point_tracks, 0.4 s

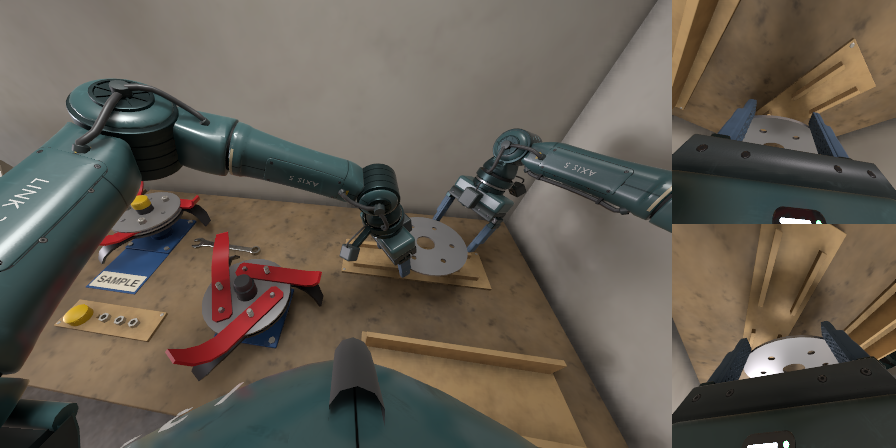R 282 18 559, -30 78 55, 42 63 -66, 99. L 123 71 507, 30 58 76, -43 -63 65, 74. Base. Camera 528, 0 -73 -69
0: (485.7, 187.0, 0.492)
1: (435.5, 215.4, 0.598)
2: (473.0, 247.7, 0.520)
10: (384.0, 223.5, 0.417)
11: (379.6, 240.9, 0.538)
12: (405.1, 272.3, 0.477)
base: (0.000, 0.000, 0.000)

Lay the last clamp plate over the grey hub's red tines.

0: (452.3, 177.9, 0.449)
1: (403.7, 210.4, 0.553)
2: (439.9, 244.6, 0.475)
10: (336.2, 214.4, 0.375)
11: (343.6, 235.4, 0.496)
12: (366.5, 268.8, 0.435)
